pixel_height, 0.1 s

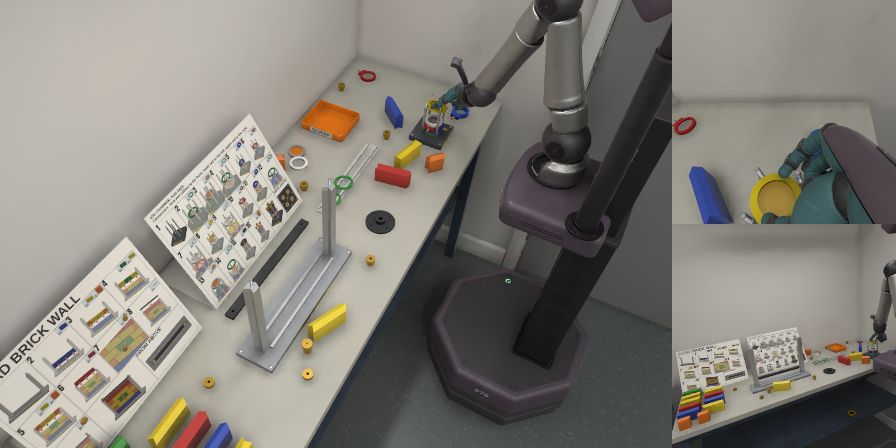R 321 1126 1459, -63 72 30, 56 15 81, 25, tips 14 18 124, 16 70 125, 7 45 62, -10 43 56, -22 42 51. Base. Camera 1258, 0 76 65, 100 0 0

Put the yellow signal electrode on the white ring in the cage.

R438103126510500493485t502519496i501484496m500500501r500500499l500500500 B500500500
